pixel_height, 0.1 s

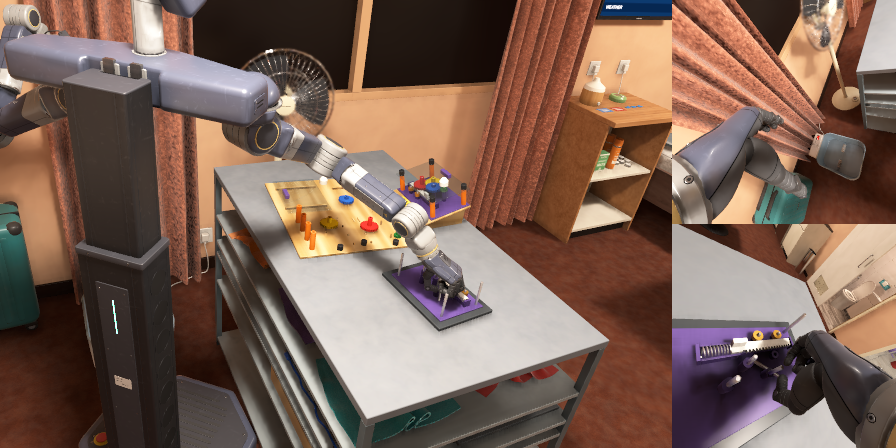R 361 887 1163, 0 100 0, 98 0 -22, 7, tips 17 32 106, 18 63 107, 6 44 74, -10 40 66, -22 39 60. L -733 599 1650, 0 100 0, -28 0 -96, 96, tips 15 12 123, 21 -106 124, 4 -106 125, -13 -107 122, -28 -104 102. Base. Camera 924, 5 52 86, 99 -10 0

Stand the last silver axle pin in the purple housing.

R438300018500503500501t500500500i500500501m499500500r500500500l501500500 L067084325500500500500 B500500500
